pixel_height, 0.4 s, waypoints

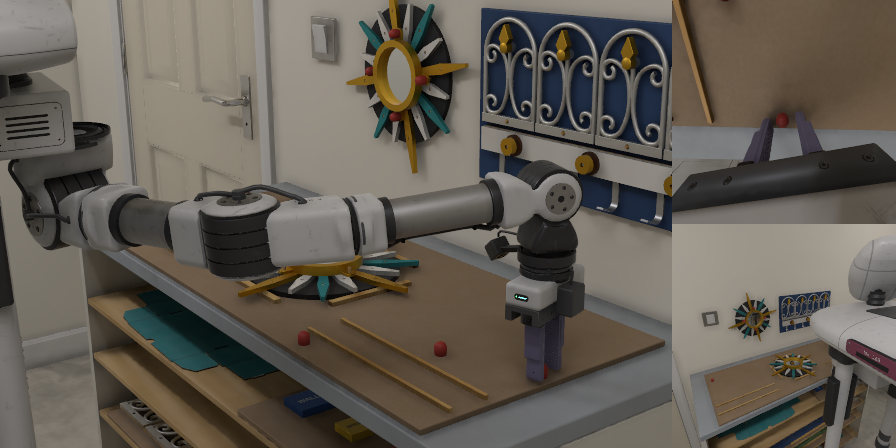R 244 543 1174, 1 100 0, 66 -1 75, 32. Base. Camera 569, -1 29 96, 100 3 0

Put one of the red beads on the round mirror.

R543363026501499501468 B500500500
